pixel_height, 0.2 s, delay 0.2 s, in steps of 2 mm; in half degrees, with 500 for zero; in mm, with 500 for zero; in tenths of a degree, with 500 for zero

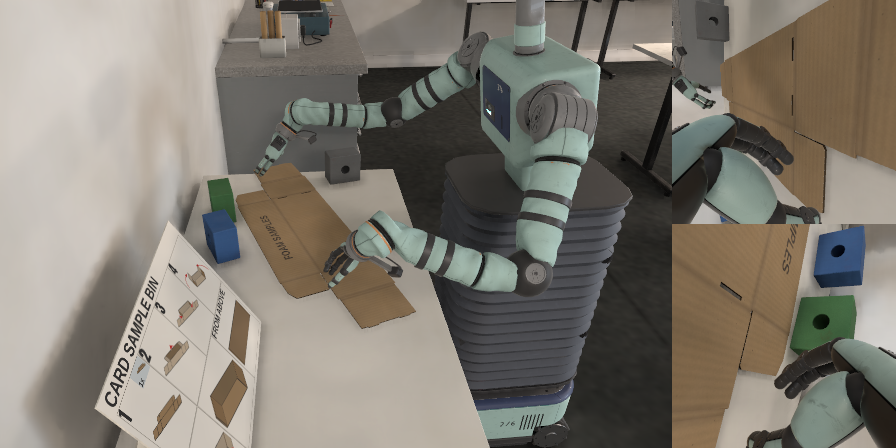R -223 718 1466, -50 82 29, -37 10 -92, 42, tips 13 12 104, 18 66 105, 4 67 105. L -15 717 924, -58 80 -12, 7 -10 -99, 42, tips 13 -12 104, 18 -67 105, 3 -67 105. Base. Camera 1511, 0 53 85, 100 1 0

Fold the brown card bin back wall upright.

R263179375498505494501t500500500i500500500m500500500 L328292375t500501500i500500500m500500500 B500500500
